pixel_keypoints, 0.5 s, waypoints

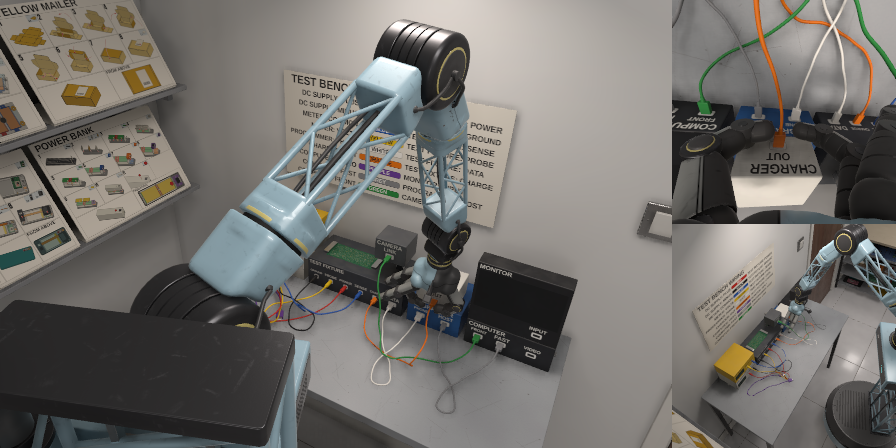R 241 218 1345, -2 74 68, -91 -30 30, 21, tips 0 -24 157, 30 123 159, 0 21 161, -30 124 157. Base. Camera 975, 2 -86 -52

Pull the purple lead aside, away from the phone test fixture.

R598578499600629498582619500t500500500i500503497m500500500r500500500 B500500500
